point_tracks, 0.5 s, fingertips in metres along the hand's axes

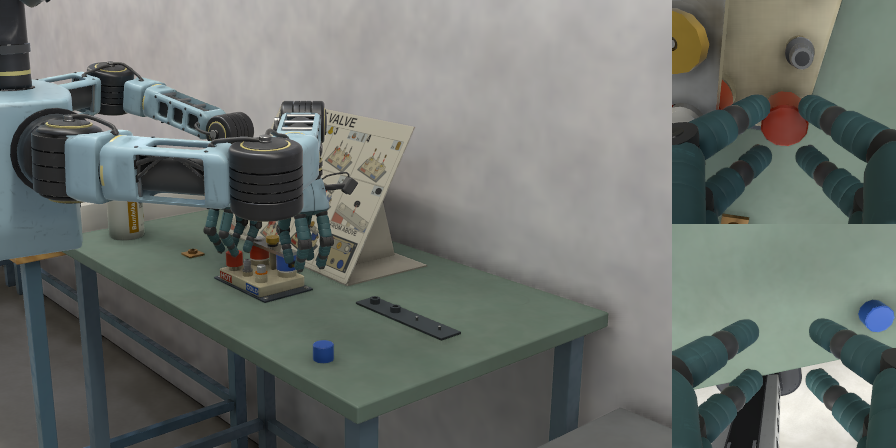R -51 54 1483, 0 96 27, 41 24 -88, 29, tips 18 -23 131, 19 23 131, -19 22 131, -19 -22 131. L -195 42 1749, 0 96 27, -63 21 -75, 16, tips 19 16 131, 19 -16 131, -19 -16 131, -19 16 131. Base. Camera 1354, -1 -96 -27
0: (302.9, 184.2, 1.450)
1: (297.9, 252.4, 1.504)
2: (309.6, 260.8, 1.461)
3 thumb: (0.018, -0.023, 0.131)
4 index: (0.019, 0.023, 0.131)
5 middle: (-0.019, 0.022, 0.131)
6 ring: (-0.019, -0.022, 0.131)
10: (230.8, 183.4, 1.716)
11: (226.0, 247.0, 1.735)
12: (239.6, 242.6, 1.762)
13 thumb: (0.019, 0.016, 0.131)
14 index: (0.019, -0.016, 0.131)
15 middle: (-0.019, -0.016, 0.131)
16 ring: (-0.019, 0.016, 0.131)
base: (0.000, 0.000, 0.000)

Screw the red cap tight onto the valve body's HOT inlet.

0: (302.9, 184.3, 1.450)
1: (297.9, 252.6, 1.504)
2: (309.6, 261.0, 1.461)
3 thumb: (0.018, -0.022, 0.131)
5 middle: (-0.019, 0.023, 0.131)
6 ring: (-0.019, -0.023, 0.131)
10: (230.8, 187.3, 1.719)
11: (231.4, 251.4, 1.733)
12: (234.6, 245.7, 1.769)
